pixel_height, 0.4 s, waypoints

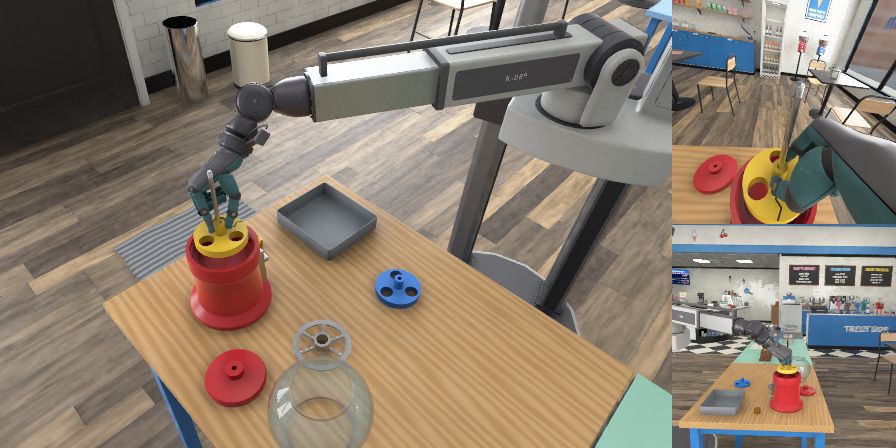R -194 619 653, 18 88 -44, -92 0 -39, 0, tips 15 33 121, 16 63 122, 7 32 73, -8 28 66, -17 30 58. Base. Camera 835, 2 68 73, 100 -3 0

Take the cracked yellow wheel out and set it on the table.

R212186303500500500500t502508497i501491498m500500498r500500499l500501499
